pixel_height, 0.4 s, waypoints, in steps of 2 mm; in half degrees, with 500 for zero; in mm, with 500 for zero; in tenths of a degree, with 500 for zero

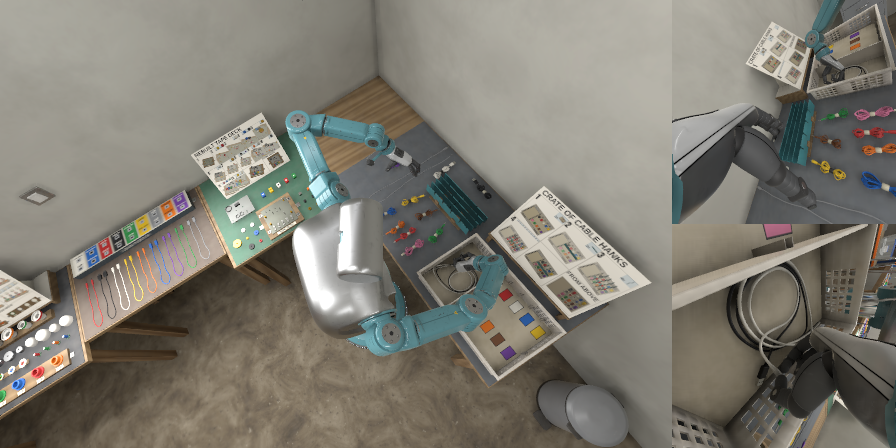R 314 1412 394, 1 69 73, -86 38 -34, 0, tips 17 35 107, 19 54 108, 7 44 67. L 74 1142 691, 0 100 0, -96 0 27, 96, tips 15 12 123, 21 -106 124, 4 -106 125. Base. Camera 1450, -16 91 38, 98 17 0

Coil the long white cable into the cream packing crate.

R460255020500500500509t500493500i499509500m500500503 L401170154 B500500500
